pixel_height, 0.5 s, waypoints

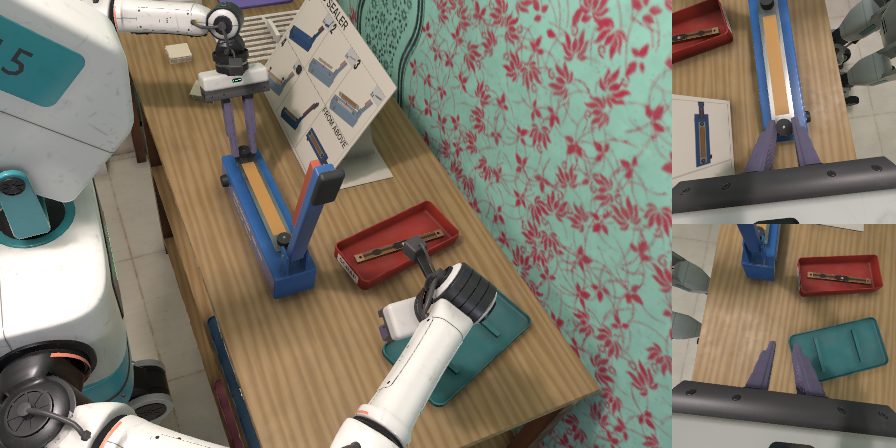R 184 864 517, -13 93 35, 93 0 36, 29. L -101 924 965, 15 93 -34, -92 0 -39, 26. Base. Camera 1028, 8 76 64, 100 -10 0

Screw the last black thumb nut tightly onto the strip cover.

R396328164500501500500 L243147103500530500510 B500500500
